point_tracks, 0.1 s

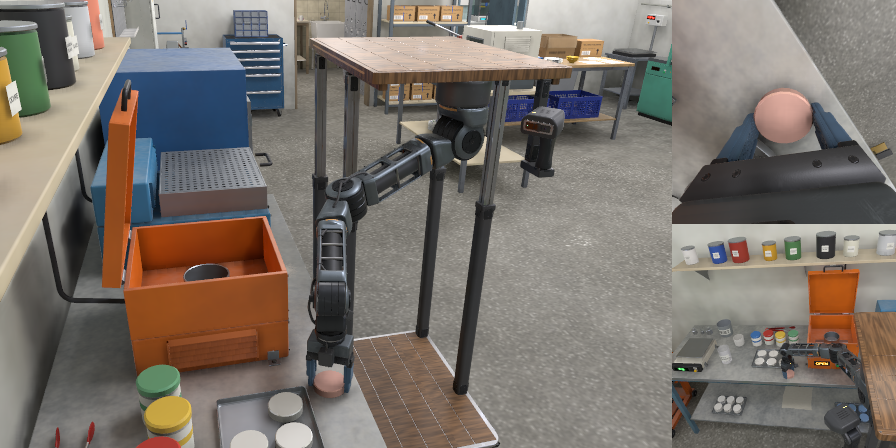R -15 362 1303, -2 91 42, 97 12 -21, 74. Camera 883, 2 -91 -41
0: (329.6, 337.7, 1.252)
1: (309.1, 376.9, 1.313)
2: (348.6, 384.4, 1.293)

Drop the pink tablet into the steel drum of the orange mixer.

0: (329.5, 332.9, 1.246)
1: (310.2, 372.9, 1.306)
2: (347.4, 379.7, 1.288)
